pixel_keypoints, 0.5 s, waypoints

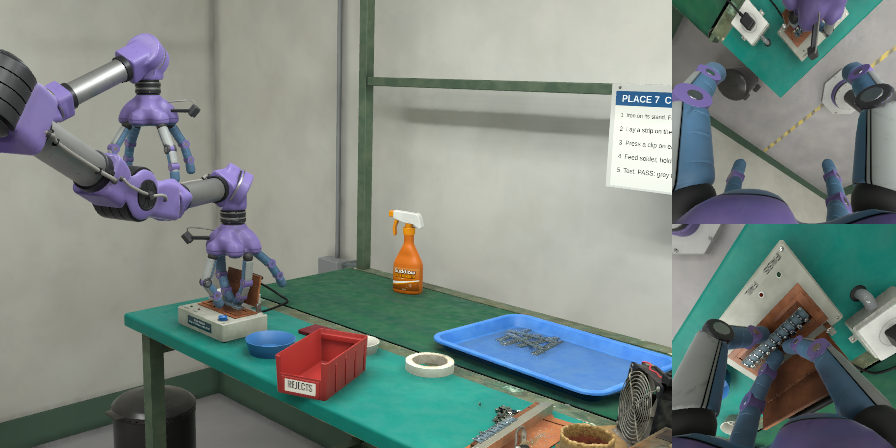R -239 174 2019, -1 98 19, 75 -12 65, 162, tips 0 -41 178, 12 -1 179, 0 140 161, -13 -2 180. L -441 -126 2038, -1 98 19, 66 15 -73, 195, tips 0 110 179, 110 0 179, 0 -110 179, -110 0 179. Camera 616, 1 -98 -19

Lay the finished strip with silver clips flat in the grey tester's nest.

R397535500364619499430599501t500494501i501502499m500501500r500503500 L313344500
